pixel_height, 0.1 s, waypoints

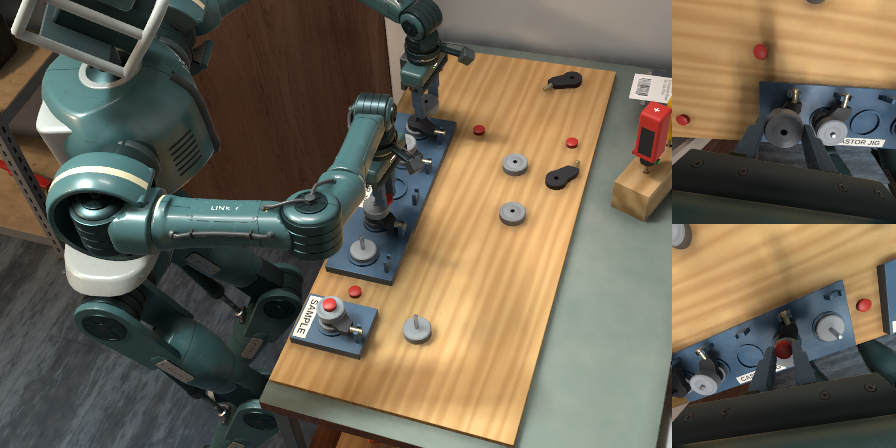R -69 1274 1161, 0 100 0, -51 0 -86, 23. L 22 1274 1400, -1 100 1, -51 1 -86, 49. Base. Camera 1390, -9 75 65, 99 12 0

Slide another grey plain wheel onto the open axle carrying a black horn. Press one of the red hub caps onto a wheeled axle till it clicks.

R382194115500500500477 L424102114500501499490 B500500500
